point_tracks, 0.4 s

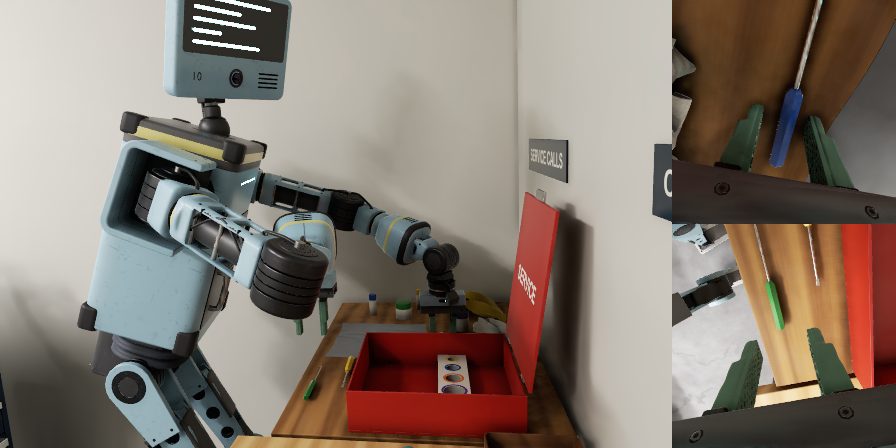R -50 217 1091, 7 98 17, 98 -4 -19, 41. L 273 291 1337, 6 99 16, -99 3 13, 37. Base. Camera 1285, -6 -99 -16
0: (306.3, 271.6, 1.071)
1: (296.6, 327.3, 1.097)
2: (325.1, 327.4, 1.085)
10: (440.9, 291.8, 1.317)
11: (430.7, 337.2, 1.340)
12: (453.5, 337.1, 1.333)
base: (0.000, 0.000, 0.000)

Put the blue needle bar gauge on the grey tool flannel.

0: (306.3, 276.6, 1.073)
1: (297.3, 332.1, 1.099)
2: (324.3, 332.1, 1.088)
10: (441.0, 292.2, 1.317)
11: (430.7, 337.5, 1.341)
12: (453.4, 337.4, 1.333)
